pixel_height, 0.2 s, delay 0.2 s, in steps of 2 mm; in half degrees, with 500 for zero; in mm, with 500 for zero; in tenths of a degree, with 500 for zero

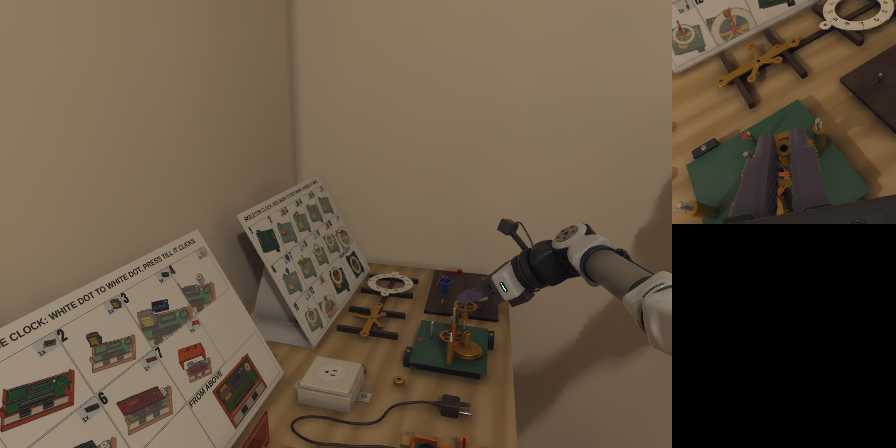R 242 392 803, -61 60 52, 64 0 77, 10. Base. Camera 1305, -1 29 96, 100 2 0

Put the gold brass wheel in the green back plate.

R467300452500500501490
